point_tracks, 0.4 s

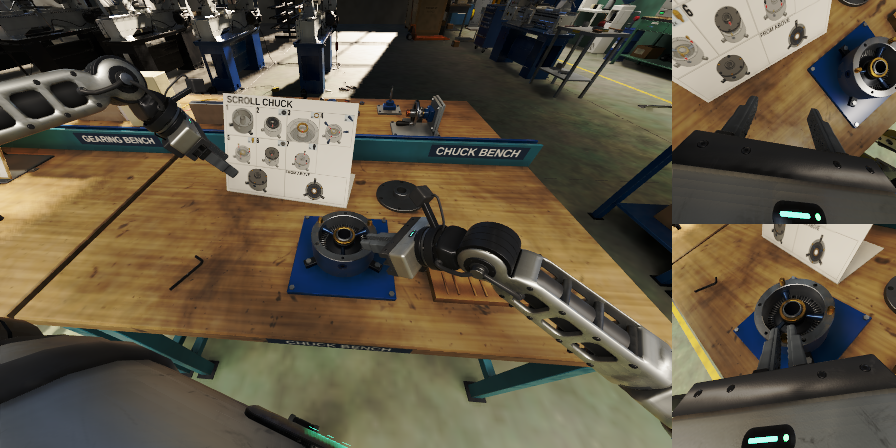R 70 36 457, -61 0 79, 66 -55 51, 11. L -255 -141 521, 42 38 83, 56 61 -56, 70. Base. Head 19 47. Camera 493, 0 -68 -73
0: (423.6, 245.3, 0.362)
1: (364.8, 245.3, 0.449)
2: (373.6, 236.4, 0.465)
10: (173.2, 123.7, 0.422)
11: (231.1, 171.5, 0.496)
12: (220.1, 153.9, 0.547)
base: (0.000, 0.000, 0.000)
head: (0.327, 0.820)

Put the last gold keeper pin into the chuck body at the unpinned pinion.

0: (394.9, 247.2, 0.370)
1: (341.6, 248.9, 0.454)
2: (347.0, 242.5, 0.465)
10: (173.1, 123.6, 0.422)
11: (231.1, 171.5, 0.496)
12: (220.1, 153.8, 0.547)
head: (0.326, 0.818)
